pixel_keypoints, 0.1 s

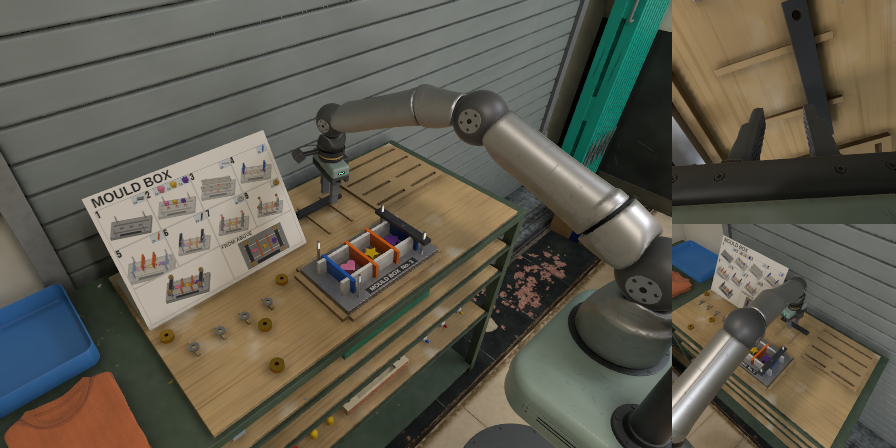R -18 -80 1219, -4 73 68, -48 -61 63, 37. Camera 807, 0 -77 -64

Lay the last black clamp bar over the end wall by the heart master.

R484403521488465523476449519
